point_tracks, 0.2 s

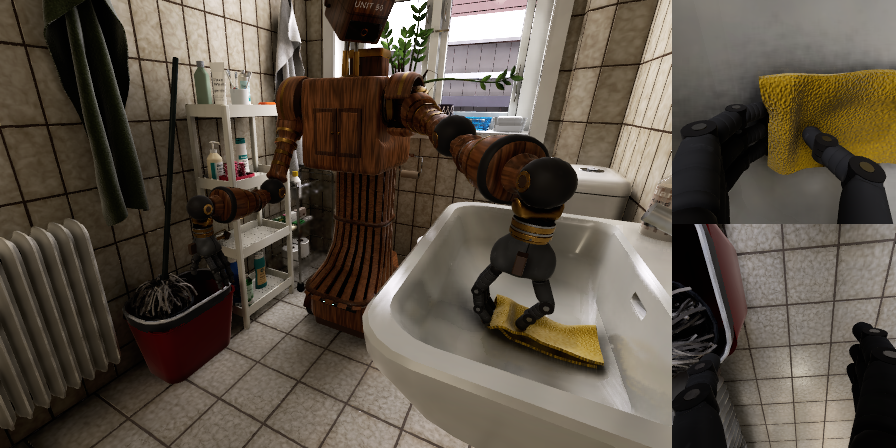R -412 170 1075, -1 94 34, 88 17 -45, 126, tips 0 -75 145, 23 74 147, 0 74 147, -23 74 147. L 293 156 571, -7 93 36, 82 26 -51, 35, tips 0 28 145, 23 -25 146, 0 -25 146, -23 -24 146. Camera 1011, 1 -94 -34
0: (203.9, 241.2, 1.034)
1: (193.4, 269.8, 1.108)
2: (224.9, 280.6, 1.042)
3: (0.000, -0.075, 0.145)
4: (0.023, 0.074, 0.147)
5: (0.000, 0.074, 0.147)
6: (-0.023, 0.074, 0.147)
10: (523.3, 250.8, 0.528)
11: (521.6, 319.5, 0.557)
12: (487.3, 306.7, 0.586)
13: (0.000, 0.028, 0.145)
14: (0.023, -0.025, 0.146)
15: (0.000, -0.025, 0.146)
16: (-0.023, -0.024, 0.146)

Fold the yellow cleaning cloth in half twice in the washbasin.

0: (203.9, 241.2, 1.033)
1: (193.4, 269.8, 1.107)
2: (224.9, 280.7, 1.041)
10: (524.3, 254.3, 0.528)
11: (516.9, 320.3, 0.563)
12: (495.1, 312.3, 0.581)
13: (0.000, 0.016, 0.145)
14: (0.023, -0.013, 0.146)
15: (0.000, -0.013, 0.146)
16: (-0.023, -0.012, 0.146)
